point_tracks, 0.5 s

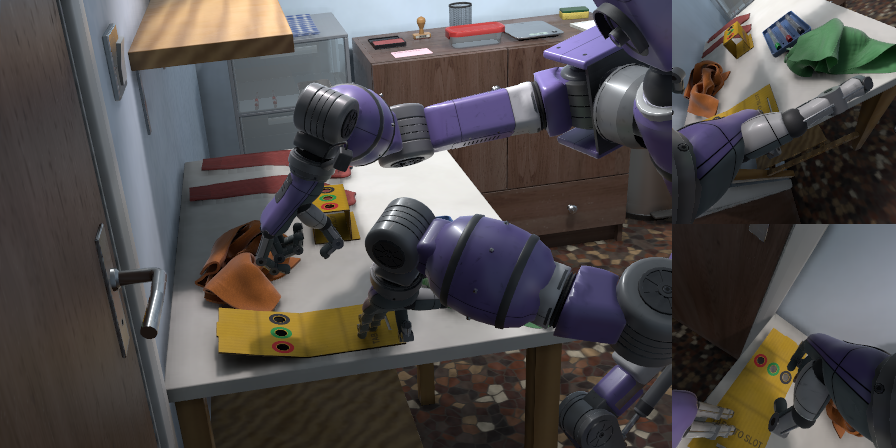R -40 61 1148, 35 83 44, -93 37 3, 29, tips 16 17 107, 16 77 108, 6 43 74, -10 40 66. L 94 188 1081, 14 98 16, 24 12 -96, 66, tips 123 -19 41, 21 -42 64, 5 -160 93, -16 -145 97. Base. Camera 1432, -8 -90 -43
0: (275.0, 194.5, 1.095)
1: (323.1, 259.4, 1.147)
2: (291.3, 272.1, 1.148)
3: (0.016, 0.017, 0.107)
4: (0.016, 0.077, 0.108)
5: (0.006, 0.043, 0.074)
6: (-0.010, 0.040, 0.066)
10: (393.5, 276.6, 1.062)
11: (416.1, 372.9, 1.040)
12: (395.3, 354.1, 1.123)
13: (0.123, -0.019, 0.041)
14: (0.021, -0.042, 0.064)
15: (0.005, -0.160, 0.093)
16: (-0.016, -0.145, 0.097)
base: (0.000, 0.000, 0.000)

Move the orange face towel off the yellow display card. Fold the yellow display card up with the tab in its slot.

0: (232.4, 208.5, 1.096)
1: (280.2, 274.2, 1.148)
2: (248.3, 285.9, 1.149)
4: (0.016, 0.077, 0.107)
6: (-0.010, 0.040, 0.067)
10: (391.2, 283.7, 1.069)
11: (415.3, 377.2, 1.047)
12: (398.1, 364.7, 1.116)
15: (-0.003, -0.147, 0.108)
16: (-0.021, -0.140, 0.103)
